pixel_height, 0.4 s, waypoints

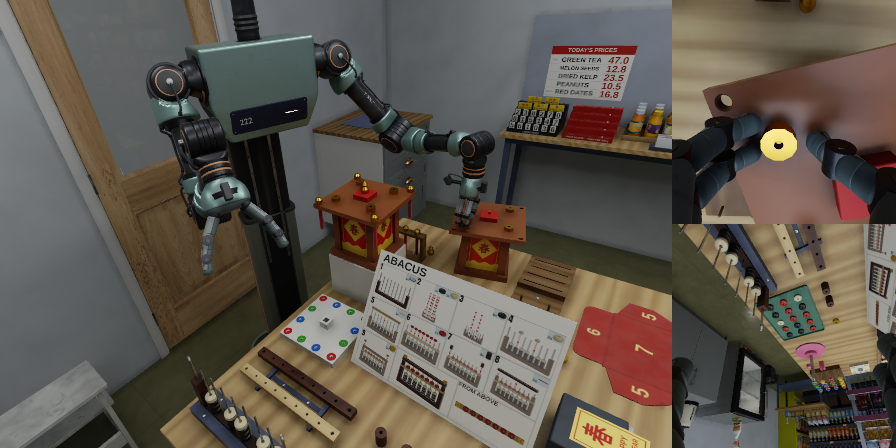R -205 397 576, 28 83 -49, 87 0 50, 126, tips 0 -75 146, 12 74 147, -12 74 147. L 353 601 970, 0 100 0, 64 0 77, 32, tips 0 25 145, 12 -24 147, -12 -24 147. Base. Camera 795, -4 52 86, 100 8 0

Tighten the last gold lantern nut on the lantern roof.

R245252398i500500500m500500500 L466218195500394500499t500499500i500500500m500500500 B500500500
